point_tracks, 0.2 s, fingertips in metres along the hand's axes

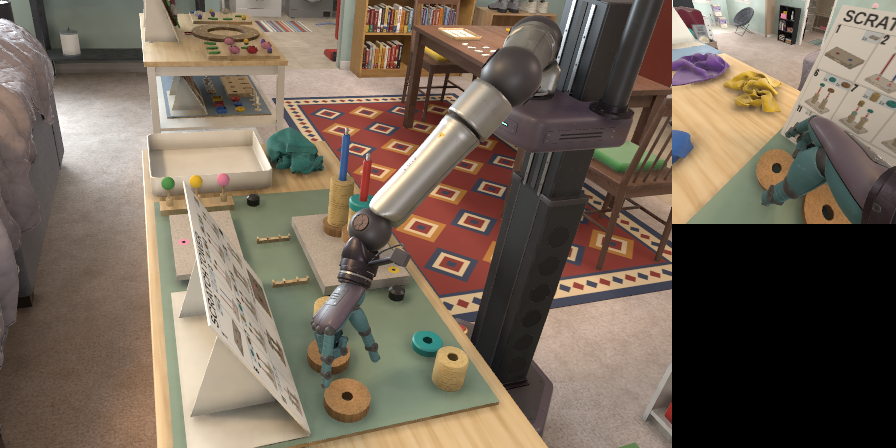R 24 239 939, 22 96 14, -80 26 -54, 62, tips 15 -5 125, 15 99 126, 6 43 74, -10 40 66, -22 39 59. Base. Camera 773, 8 -86 -51
0: (333.3, 298.0, 0.922)
1: (368.1, 356.4, 0.962)
2: (329.7, 376.0, 0.917)
3 thumb: (0.015, -0.005, 0.125)
4 index: (0.015, 0.099, 0.126)
5 middle: (0.006, 0.043, 0.074)
6 ring: (-0.010, 0.040, 0.066)
7 little: (-0.022, 0.039, 0.059)
base: (0.000, 0.000, 0.000)

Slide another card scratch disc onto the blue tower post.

0: (332.4, 301.5, 0.920)
1: (367.2, 359.8, 0.959)
2: (329.0, 379.9, 0.914)
4 index: (0.015, 0.099, 0.125)
5 middle: (0.007, 0.043, 0.074)
